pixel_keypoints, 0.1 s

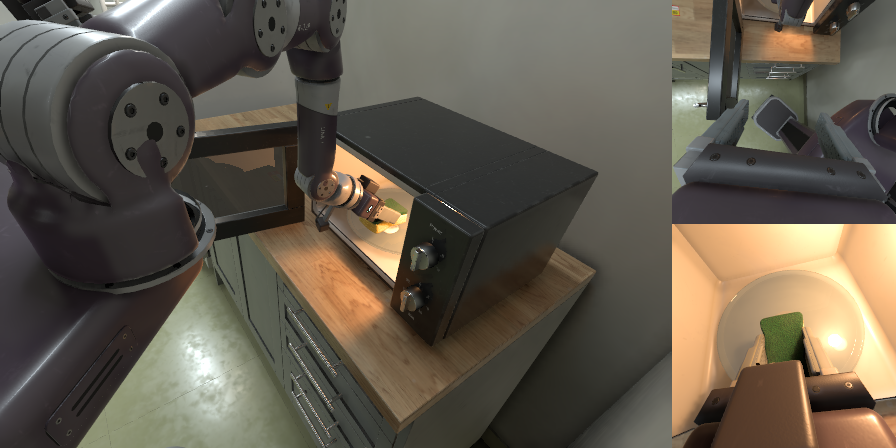R 111 -31 807, 66 22 72, 54 53 -66, 51. L -289 -193 463, 39 73 56, 37 44 -82, 94. Camera 544, 5 -79 -61

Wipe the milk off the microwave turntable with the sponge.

R516467518539477513557498520 L201133500
